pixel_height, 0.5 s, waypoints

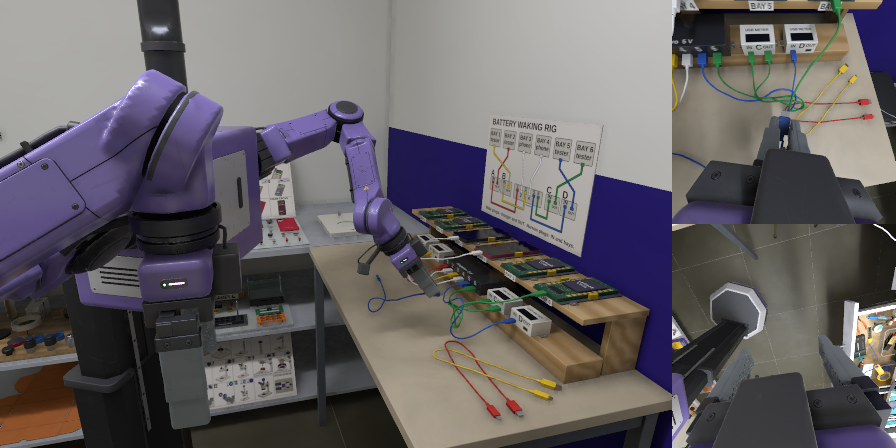R -128 241 333, 0 100 0, 21 0 -98, 94. L 203 421 869, 61 79 -1, -3 2 -100, 16. Base. Camera 556, 0 30 95, 100 1 0

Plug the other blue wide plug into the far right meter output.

R195370315500500500500 L475322096499474501484 B500500500
